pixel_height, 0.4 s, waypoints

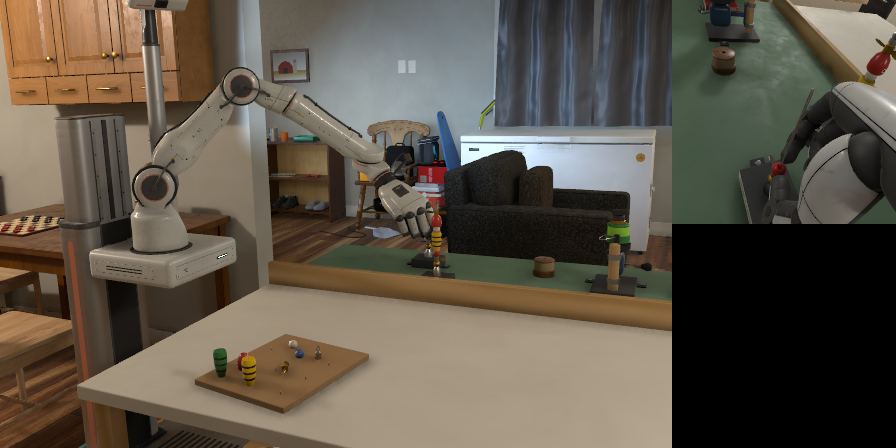R 244 457 1883, 33 93 15, 43 0 -90, 7, tips 25 45 154, 26 85 156, 9 62 94, -14 59 84, -31 58 76. Base. Camera 535, -1 21 98, 100 3 0

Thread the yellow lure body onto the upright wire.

R403241094499506502512t499492500i498509500m500499511r500500506l501499505 B500500500
